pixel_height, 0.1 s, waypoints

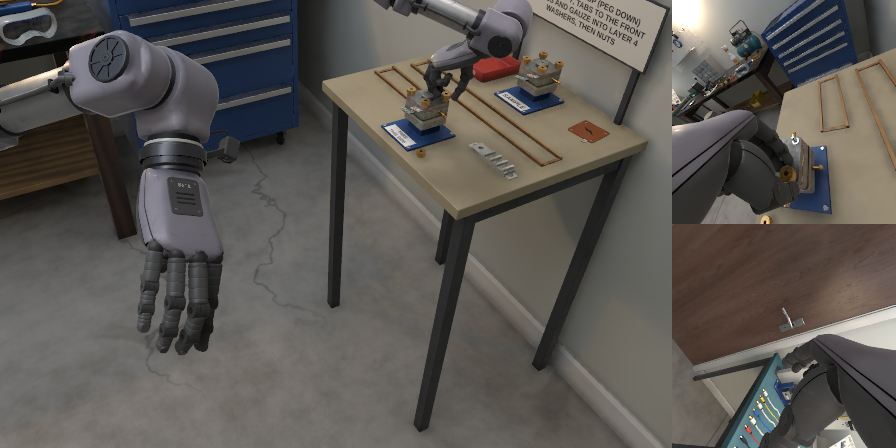R -158 505 438, -36 87 -35, 56 -10 -82, 96, tips 15 -12 123, 26 105 124, 5 106 125, -16 106 122, -40 102 103. L 259 692 1217, 0 100 1, 86 0 -52, 20, tips 15 -29 124, 22 -64 126, 5 -64 125, -11 -40 66, -27 -37 59. Base. Camera 797, 2 66 75, 100 -3 0

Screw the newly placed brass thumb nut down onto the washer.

R169305291 L445091105499507500497t500498500i500504499m500502500r500500500l500500499 B500500500
